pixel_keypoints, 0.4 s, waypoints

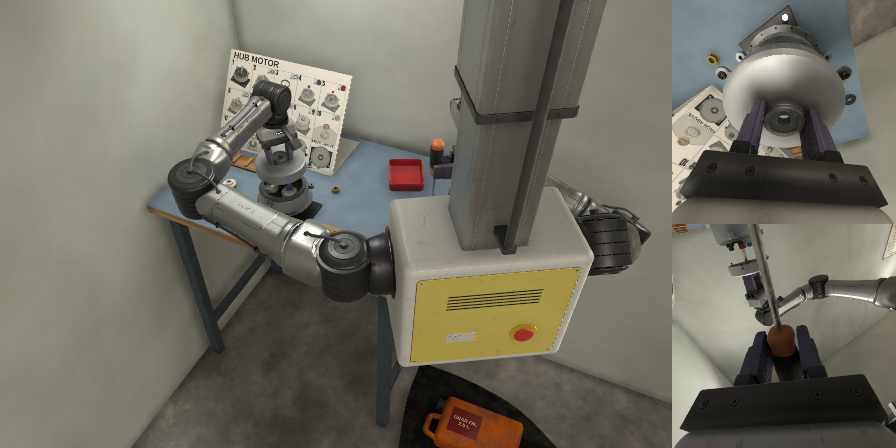R 250 -143 1449, -99 10 -4, 10 69 -72, 31. L -148 -181 1523, 4 72 70, -92 29 -25, 44. Base. Camera 1922, -4 -72 -69

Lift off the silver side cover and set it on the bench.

R646406500596405498601421502 L447315478442379480461371478 B500500500
